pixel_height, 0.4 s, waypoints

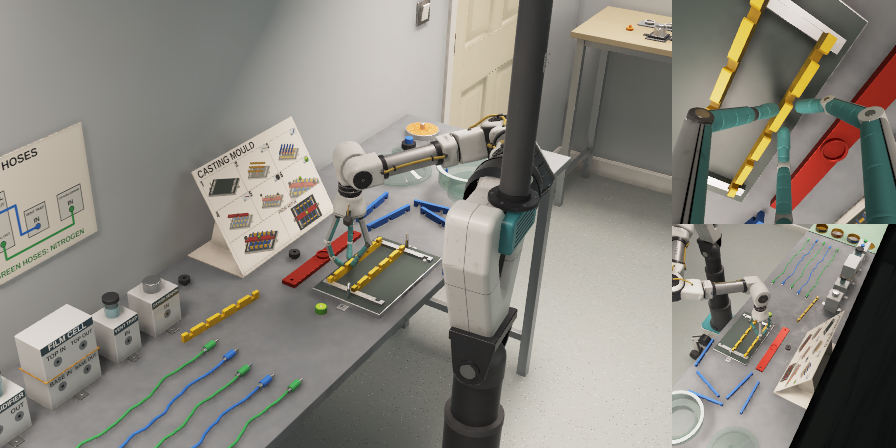R 37 1258 1961, 0 100 2, -83 -1 56, 24, tips 0 -13 199, 18 11 199, -18 10 199. Base. Camera 1298, 0 51 86, 100 0 0

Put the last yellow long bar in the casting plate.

R298271057499506500518t500486501i504503501m496503501 B500500500
